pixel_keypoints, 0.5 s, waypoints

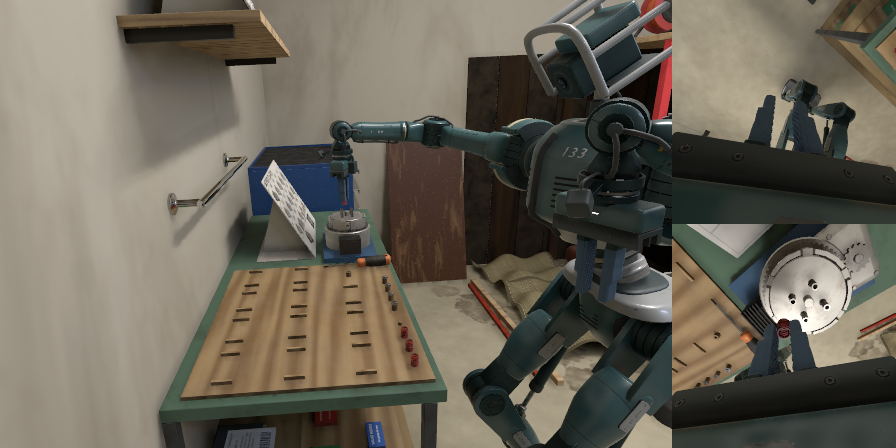R 26 -88 1396, 6 95 29, 33 -30 90, 15. L 341 83 572, 6 95 30, -44 -25 86, 21. Base. Camera 536, -5 -95 -30

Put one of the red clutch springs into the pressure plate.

R502402534502458537505455530 L768461500 B500500500
